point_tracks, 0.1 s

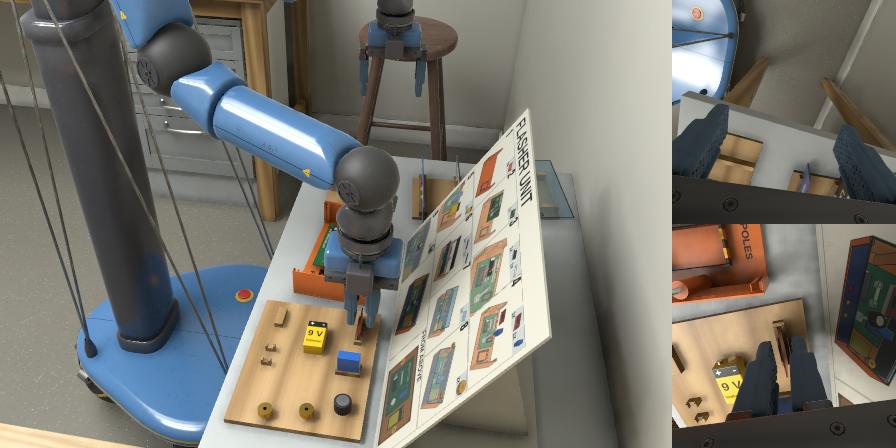R 36 123 898, 0 78 62, 98 12 -14, 16. L 106 -262 1263, 0 78 62, 100 3 -3, 94. Base. Camera 695, 0 -79 -62
0: (363.6, 246.2, 0.823)
1: (348.1, 311.1, 0.900)
2: (374.1, 314.6, 0.895)
10: (393.8, 26.6, 1.188)
11: (419.8, 87.7, 1.261)
12: (360.6, 86.2, 1.265)
base: (0.000, 0.000, 0.000)

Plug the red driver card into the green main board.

0: (363.8, 246.5, 0.823)
1: (354.0, 312.1, 0.899)
2: (368.4, 314.0, 0.897)
10: (393.8, 26.6, 1.188)
11: (419.7, 87.6, 1.261)
12: (360.5, 86.2, 1.265)
